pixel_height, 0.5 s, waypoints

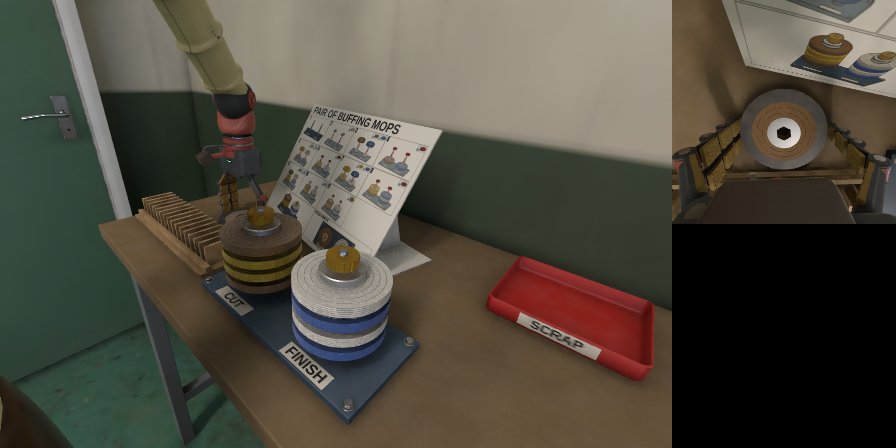R -209 337 696, 0 100 0, 73 0 -68, 123. Base. Camera 344, 2 44 90, 100 -4 0

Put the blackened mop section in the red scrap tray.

R246191085500500500490
